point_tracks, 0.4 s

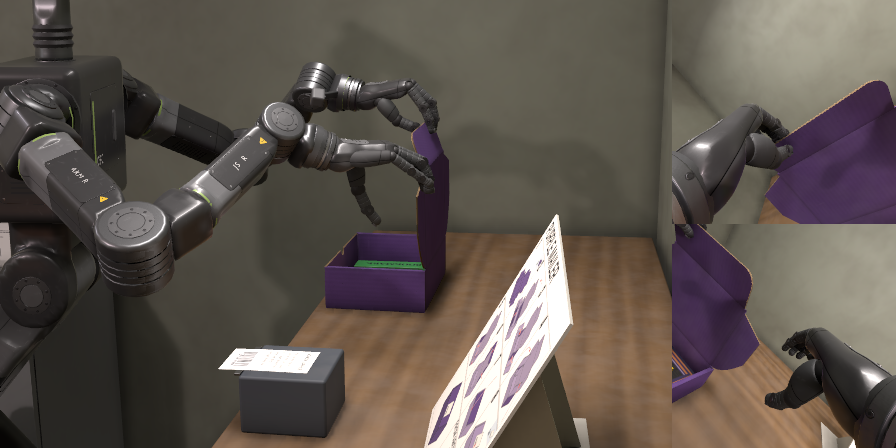R 97 -35 1631, 51 81 29, 84 -55 5, 76, tips 15 2 124, 21 92 125, 4 92 125, -12 92 122, -28 94 107. L 162 -169 1891, 68 74 1, -70 64 33, 0, tips 15 -41 124, 22 -52 125, 5 -53 125, -13 -54 122, -28 -58 110. Base. Camera 1398, -2 -97 -22
0: (358.6, 134.8, 1.597)
1: (372.2, 217.1, 1.629)
2: (424.2, 183.0, 1.634)
3: (0.015, 0.002, 0.124)
4: (0.021, 0.092, 0.125)
5: (0.004, 0.092, 0.125)
6: (-0.012, 0.092, 0.122)
7: (-0.028, 0.094, 0.107)
10: (380.5, 78.2, 1.890)
11: (422.2, 131.7, 1.895)
12: (430.4, 124.2, 1.888)
13: (0.015, -0.041, 0.124)
14: (0.022, -0.052, 0.125)
15: (0.005, -0.053, 0.125)
16: (-0.013, -0.054, 0.122)
17: (-0.028, -0.058, 0.110)
base: (0.000, 0.000, 0.000)

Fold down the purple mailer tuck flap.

0: (360.2, 135.4, 1.597)
1: (373.6, 217.7, 1.629)
2: (425.7, 183.7, 1.634)
6: (-0.012, 0.093, 0.122)
7: (-0.027, 0.094, 0.108)
10: (391.9, 118.7, 1.902)
11: (445.8, 159.4, 1.895)
12: (451.7, 150.0, 1.889)
13: (0.020, -0.078, 0.102)
14: (0.019, -0.034, 0.115)
15: (0.005, -0.040, 0.118)
16: (-0.012, -0.047, 0.119)
17: (-0.027, -0.054, 0.109)
